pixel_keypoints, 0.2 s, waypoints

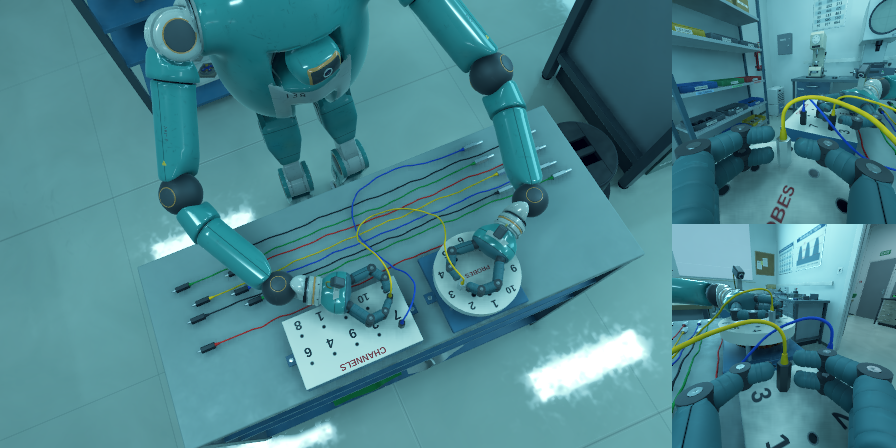R 116 150 1058, 100 7 1, -6 89 -44, 18, tips 0 -18 130, 12 17 131, -12 17 131. L 253 124 1031, -66 74 -15, -73 -57 37, 18, tips 0 18 129, 12 -17 131, -12 -17 130. Base. Camera 1121, -7 -37 -93

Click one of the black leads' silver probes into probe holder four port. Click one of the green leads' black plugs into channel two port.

R492597486t500500500i500501500m500500500 L663515488620574487634589489t500500500i500500500m500500500 B500500500
